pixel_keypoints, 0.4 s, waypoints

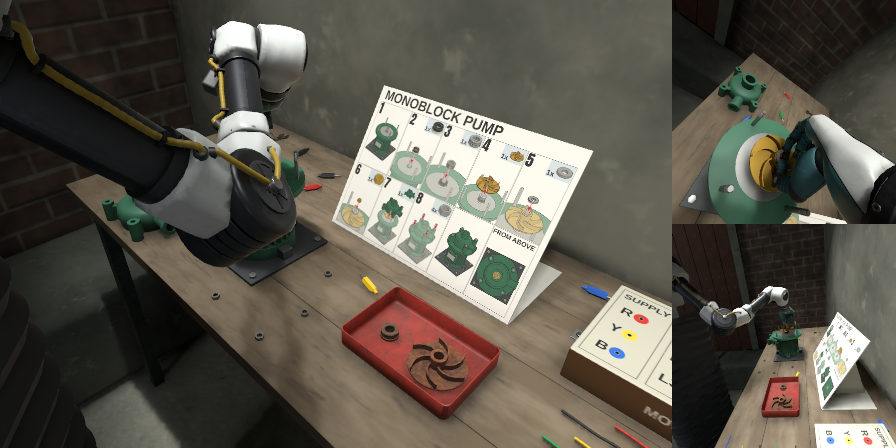R -151 -126 879, 2 83 56, -60 -44 67, 5, tips 18 32 107, 18 62 108, 6 43 72, -10 40 64, -22 39 58. Base. Camera 592, -1 -82 -57

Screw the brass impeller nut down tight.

R407296500420395507411392495t500503498i501494498m500501500r500500500l501500501 B500500500
